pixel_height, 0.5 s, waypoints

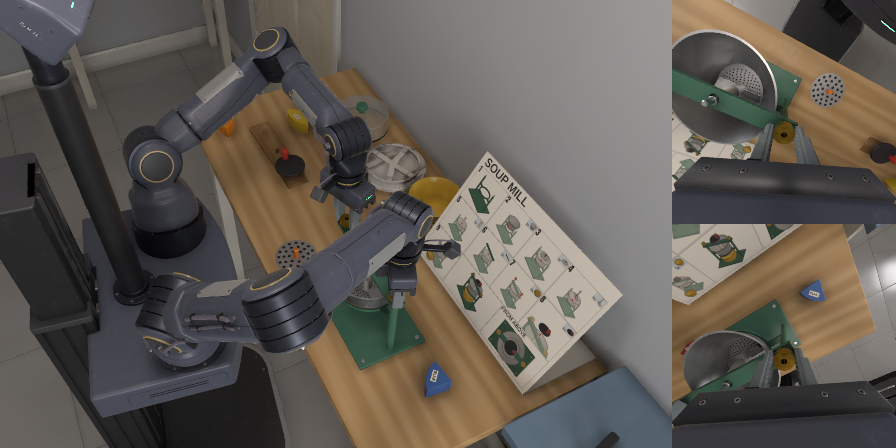R 117 1020 705, 0 100 0, 2 0 -100, 29. L 25 1018 895, 1 100 0, -72 0 70, 29. Base. Camera 1225, 0 76 65, 100 0 0

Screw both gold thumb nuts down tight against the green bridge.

R395294206500628500471 L346218207501626500471 B500500500
